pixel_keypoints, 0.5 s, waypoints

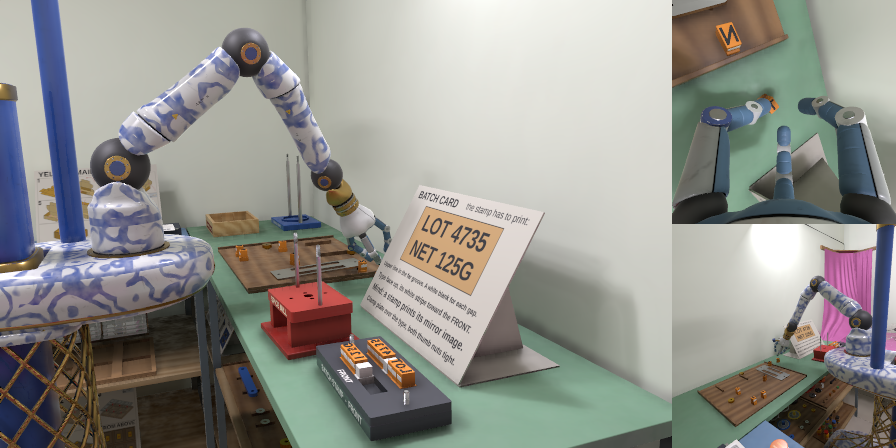R 105 77 1422, 50 76 42, 78 -19 -60, 36, tips 0 -26 146, 23 14 146, -22 12 146. Base. Camera 422, -3 -98 -18

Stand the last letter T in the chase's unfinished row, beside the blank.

R541480523537548503554550508t500500501i499499501m500500501 B500500500
